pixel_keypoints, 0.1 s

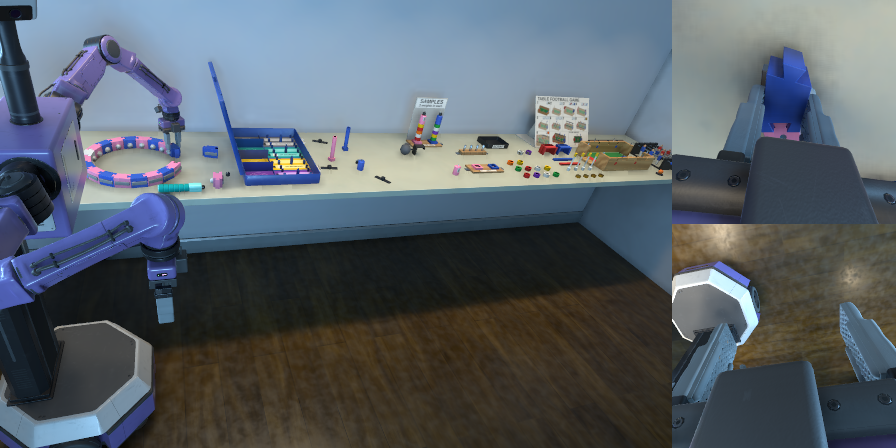R -352 154 913, -14 82 56, 31 57 -76, 94. L -700 -339 1895, -15 81 56, -74 29 -61, 34. Base. Camera 937, 14 -82 -56

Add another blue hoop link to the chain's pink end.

R326542500330582500331639500 L336344502335384508339383497 B500500500
